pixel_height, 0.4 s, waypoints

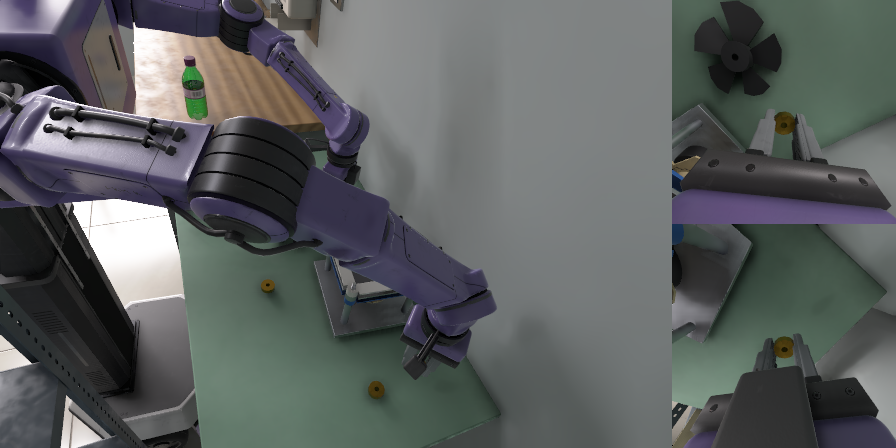R 225 621 282, 0 100 -1, 89 0 -46, 27. L 74 619 684, -1 100 -1, 42 1 91, 27. Base. Camera 696, 9 71 69, 99 -13 0

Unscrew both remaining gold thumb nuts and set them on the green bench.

R409379018501532499473 L331208018501550499473 B500500500
